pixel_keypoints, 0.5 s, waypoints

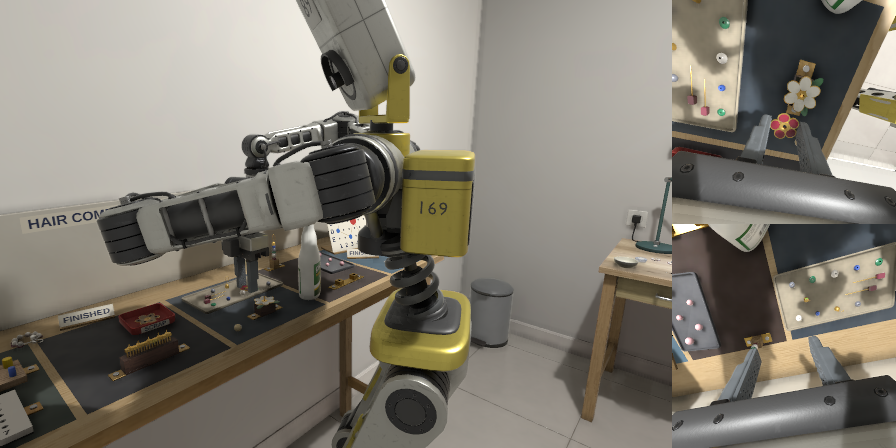R -208 -2 1101, 1 97 24, -67 18 -72, 59. L -199 134 893, 0 97 24, 74 16 -65, 32. Base. Camera 417, 0 -97 -24

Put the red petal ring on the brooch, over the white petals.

R422433500 L425519521434598522421591516 B500500500
